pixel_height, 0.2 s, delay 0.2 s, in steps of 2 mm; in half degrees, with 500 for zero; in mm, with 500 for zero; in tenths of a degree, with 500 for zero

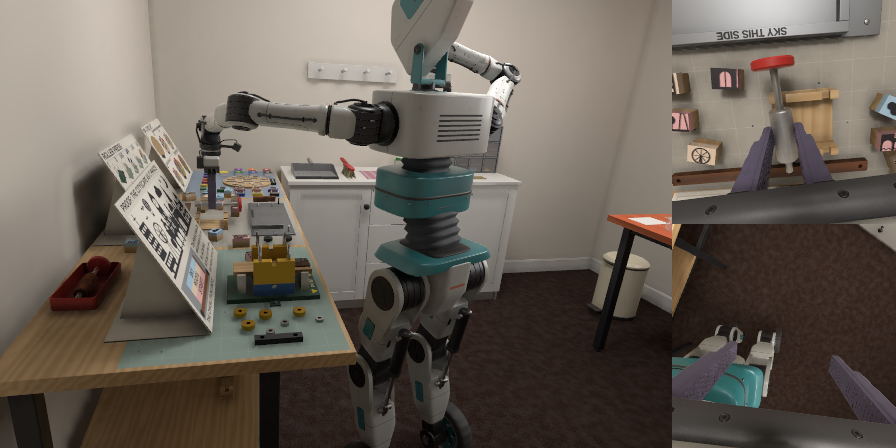R 331 130 1602, 0 100 0, 83 0 56, 128. L -395 421 1449, -1 100 -1, 29 0 -96, 29. Base. Camera 1327, 2 31 95, 100 -5 0

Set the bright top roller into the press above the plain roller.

R428122598500500500500 L232186481500487499471 B500500500
